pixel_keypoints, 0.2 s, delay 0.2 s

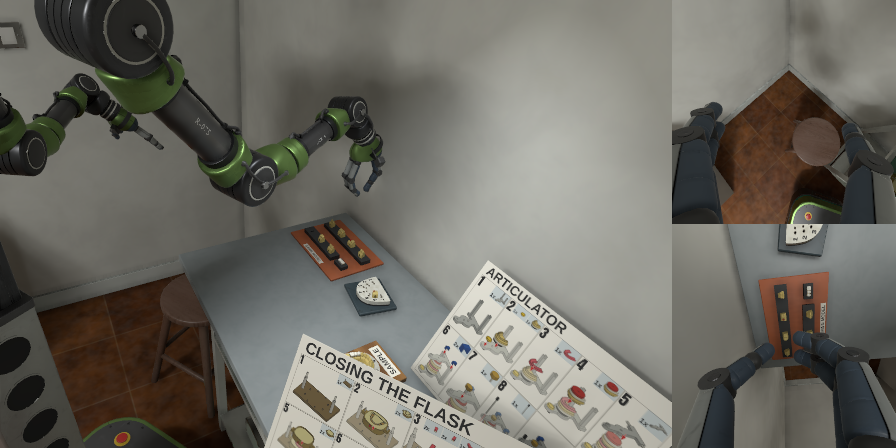R 68 -99 1279, -9 83 56, -86 22 -46, 20, tips 0 -19 146, 12 18 146, -12 18 146. L -629 -269 1499, 3 33 94, 94 30 -14, 126, tips 0 75 145, 12 -74 147, -12 -74 147. Base. Camera 849, 9 -83 -56

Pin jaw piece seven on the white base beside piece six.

R527382503530441504515446501t500500500i500499500m500500500 L284343504322382503283364504 B501501500
